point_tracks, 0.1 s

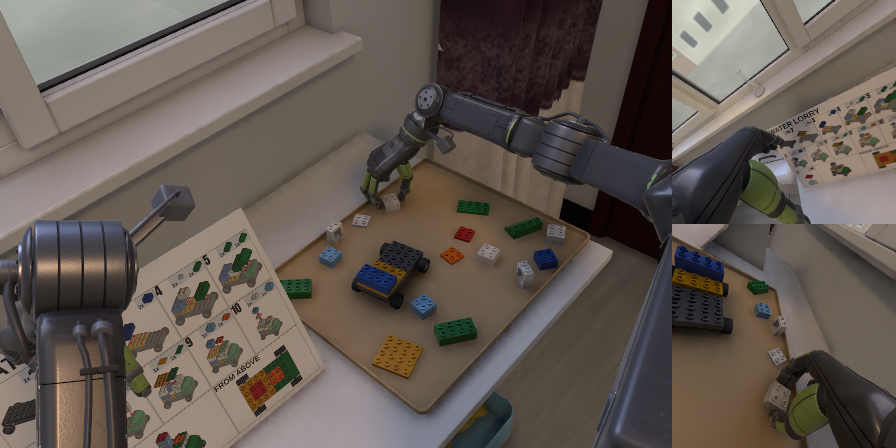R 112 -53 1244, 9 74 67, -97 22 -11, 35, tips 15 22 124, 24 72 126, 6 72 125, -10 41 66, -21 39 60. L -232 132 584, 10 73 67, 84 30 -45, 96, tips 15 12 123, 21 -106 124, 4 -106 125, -13 -107 122, -28 -104 102. Base. Camera 835, -9 -73 -67
0: (386.6, 150.1, 1.164)
1: (401.4, 194.4, 1.247)
2: (376.0, 200.3, 1.241)
3: (0.015, 0.022, 0.124)
4: (0.024, 0.072, 0.126)
5: (0.006, 0.072, 0.125)
6: (-0.010, 0.041, 0.066)
7: (-0.021, 0.039, 0.060)
10: (45.1, 275.8, 0.503)
11: (138.3, 384.0, 0.557)
12: (59.4, 335.6, 0.610)
13: (0.015, 0.012, 0.123)
14: (0.021, -0.106, 0.124)
15: (0.004, -0.106, 0.125)
16: (-0.013, -0.107, 0.122)
17: (-0.028, -0.104, 0.102)
base: (0.000, 0.000, 0.000)

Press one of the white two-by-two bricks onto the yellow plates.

0: (386.7, 150.2, 1.164)
1: (400.2, 194.8, 1.247)
2: (377.3, 200.1, 1.242)
3: (0.015, 0.027, 0.124)
4: (0.024, 0.066, 0.126)
5: (0.006, 0.067, 0.125)
10: (45.2, 275.8, 0.503)
11: (138.3, 384.0, 0.558)
12: (59.4, 335.5, 0.610)
